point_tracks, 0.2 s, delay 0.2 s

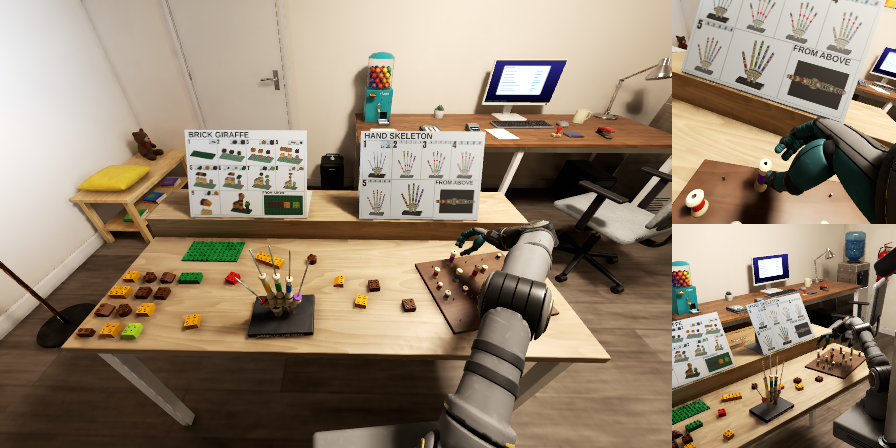R 393 77 814, -51 63 58, 13 -61 78, 25, tips 12 21 105, 20 58 105, 5 59 105. Base. Camera 1415, 0 -78 -62
0: (494.1, 223.3, 0.744)
1: (462.6, 252.6, 0.796)
2: (459.0, 242.6, 0.831)
3: (0.012, 0.021, 0.105)
4: (0.020, 0.058, 0.105)
5: (0.005, 0.059, 0.105)
base: (0.000, 0.000, 0.000)

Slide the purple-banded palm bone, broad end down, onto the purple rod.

0: (494.2, 223.6, 0.746)
1: (462.7, 252.7, 0.799)
2: (459.3, 242.7, 0.834)
3: (0.012, 0.020, 0.105)
